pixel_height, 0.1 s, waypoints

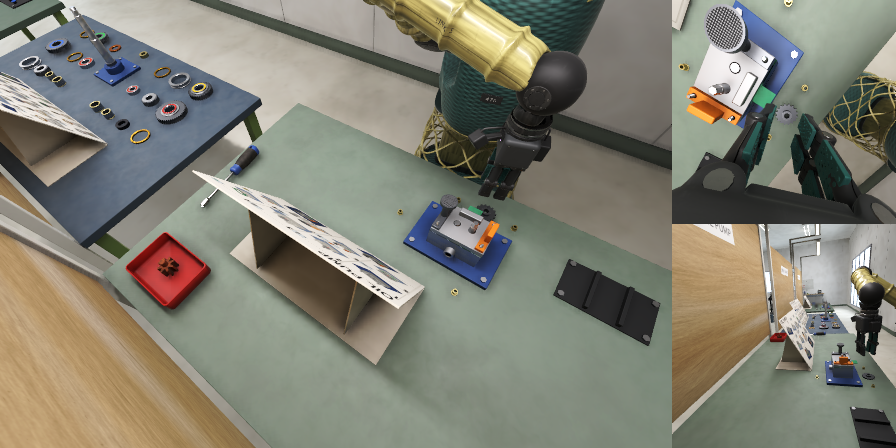R 290 547 420, 0 100 0, 34 0 94, 32. Base. Camera 674, -7 85 52, 100 8 0

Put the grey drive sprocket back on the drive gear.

R494194068500533499500 B500500500
